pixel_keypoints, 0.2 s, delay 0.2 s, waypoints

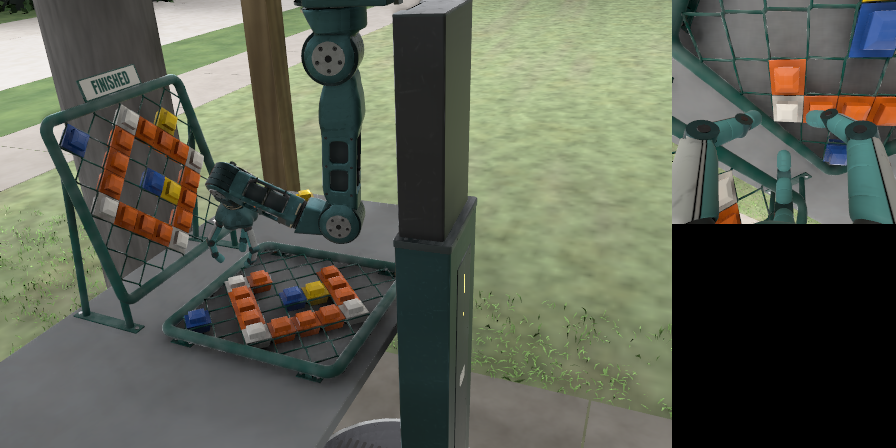R -239 75 1491, -7 87 49, -21 47 -86, 60, tips 0 -39 152, 33 19 152, -33 19 152. Base. Camera 803, -7 -90 -43

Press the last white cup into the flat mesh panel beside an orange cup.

R405472493408522498396550494t500499500i500501500m499500500 B500500500
